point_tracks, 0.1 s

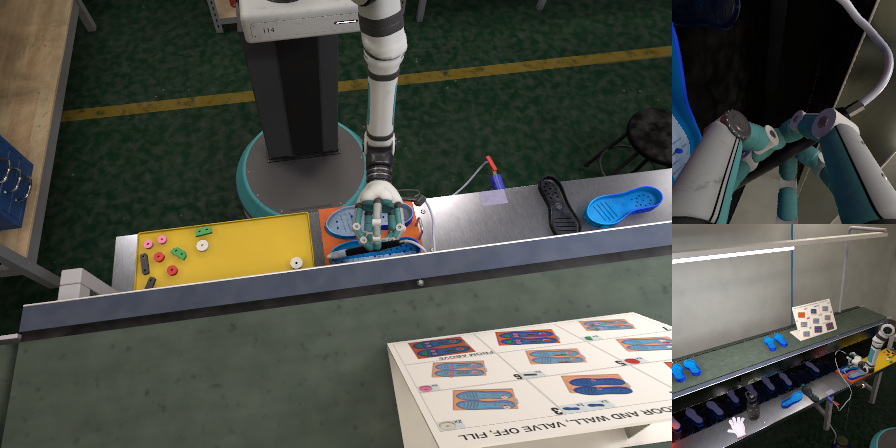R 95 51 979, -3 96 -28, -70 -22 -68, 16, tips 0 -10 139, 11 -9 141, 9 17 143, -8 18 144, -11 -9 141. Base. Camera 1035, 0 -43 -90
0: (378.0, 194.8, 1.012)
1: (383.0, 247.2, 0.991)
2: (372.6, 244.3, 0.966)
3: (0.000, -0.010, 0.139)
4: (0.011, -0.009, 0.141)
5: (0.009, 0.017, 0.143)
6: (-0.008, 0.018, 0.144)
7: (-0.011, -0.009, 0.141)
base: (0.000, 0.000, 0.000)

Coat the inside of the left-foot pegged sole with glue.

0: (378.8, 188.6, 1.022)
1: (381.5, 239.7, 0.996)
2: (375.6, 237.9, 0.982)
3: (0.001, -0.001, 0.132)
4: (0.001, 0.017, 0.127)
5: (0.008, -0.016, 0.123)
6: (-0.008, -0.015, 0.123)
7: (-0.002, 0.012, 0.130)
